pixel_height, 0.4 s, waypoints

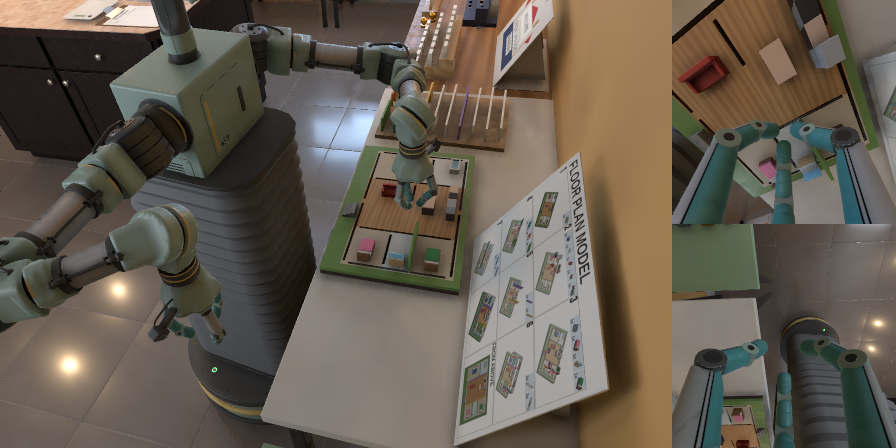R -282 718 487, 0 100 0, -68 -1 73, 44, tips 0 -30 147, 26 15 147, -26 15 147. L 126 818 892, 3 100 0, 96 -3 -26, 15, tips 0 16 144, 13 -7 144, -13 -8 144. Base. Camera 928, -5 70 71, 100 8 0

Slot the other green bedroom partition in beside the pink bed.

R206326210500499500499t500500500i500500500m500500500 L406165110501499501506t500503503i504498503m496498503 B500500500
